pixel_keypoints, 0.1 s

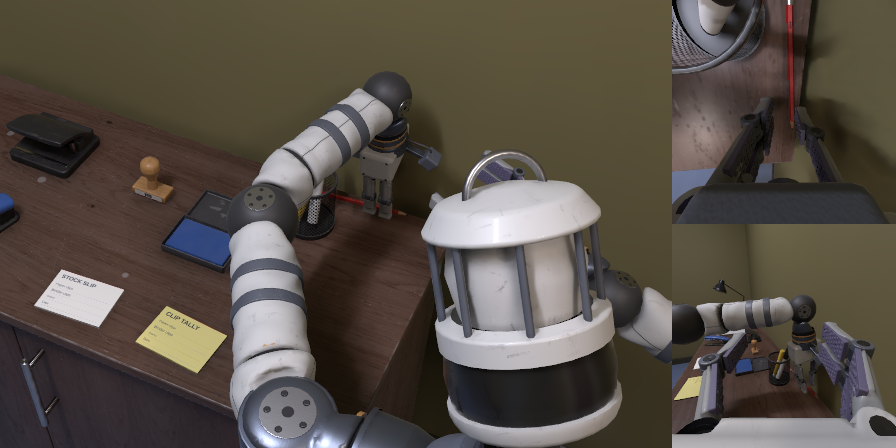R 164 -49 1183, -70 -60 40, 71 -49 51, 86. L 72 -41 1462, 1 58 81, 35 -76 54, 26. Camera 1799, 5 -69 -72

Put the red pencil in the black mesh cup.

R700526500 L547389503549446503540478504
